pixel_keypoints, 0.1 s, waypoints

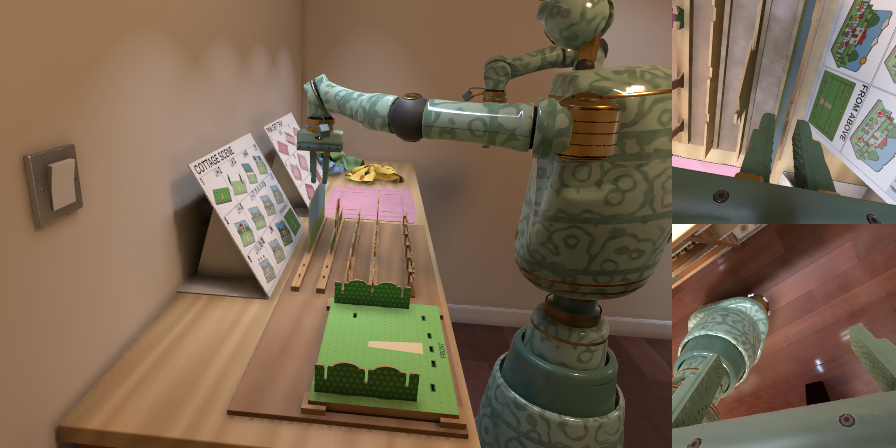R 478 -259 1523, -3 95 32, 39 -29 88, 110. L -42 -116 1241, -3 95 32, -99 -6 9, 17. Base. Camera 461, 3 -95 -32

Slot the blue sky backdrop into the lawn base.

R655317499648380499653371499 L484369504475438504490440504 B500500500
